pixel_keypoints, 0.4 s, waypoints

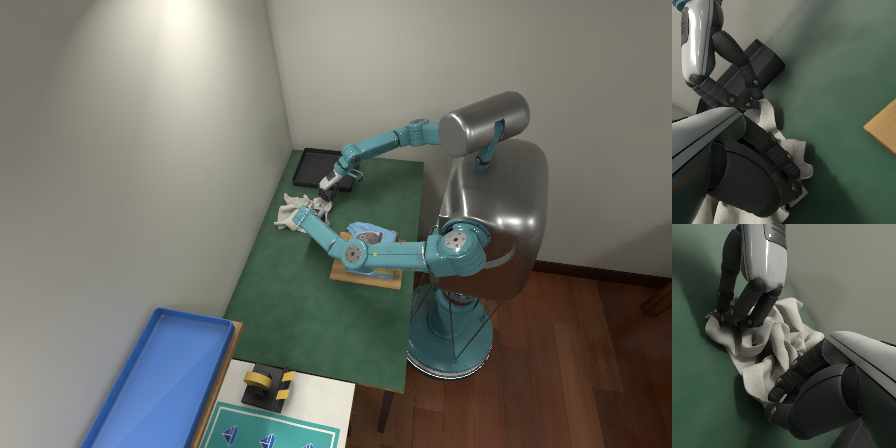R -26 -108 1559, 3 63 78, -95 26 -17, 0, tips 16 41 123, 21 56 125, 4 55 124. L -64 14 1500, 5 60 80, -20 79 -58, 0, tips 15 -41 123, 21 -56 125, 4 -55 124. Base. Camera 1195, -5 -62 -78

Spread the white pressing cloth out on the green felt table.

R492429498t500511496i499492497m500498499 L481475497483507496484501496t502491497i499507498m500503499 B500500500
